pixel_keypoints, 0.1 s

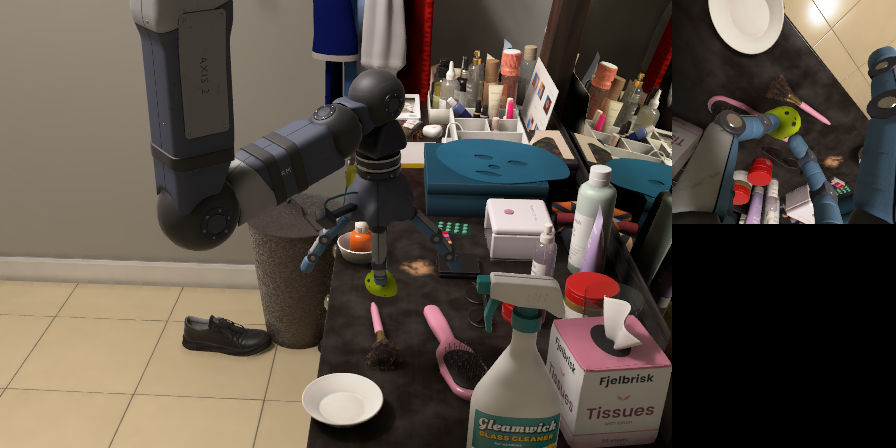R 63 63 1132, 5 88 48, 7 -48 88, 19, tips 0 -18 146, 103 0 138, 0 17 146, -103 0 138. Base. Camera 720, 0 -89 -45

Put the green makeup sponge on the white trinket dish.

R542451500543571506544559494t500502500i500500500m500497499r500500500 B463481500
